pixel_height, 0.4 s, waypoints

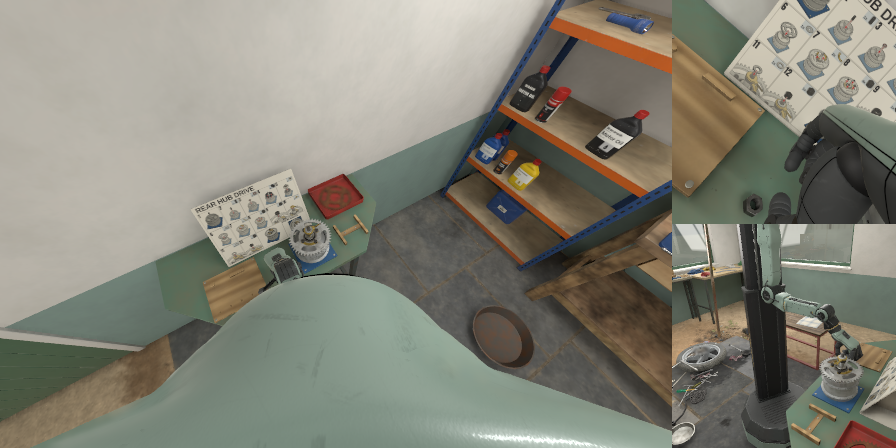R -236 929 350, 1 100 0, -57 1 82, 16, tips 23 32 128, 23 81 130, 8 53 89, -13 48 80. Base. Head -3 58. Camera 992, 0 85 53, 100 0 0

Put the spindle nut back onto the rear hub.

R280274022500501502501t500501500i500499500m500500500r500500500 B500500500
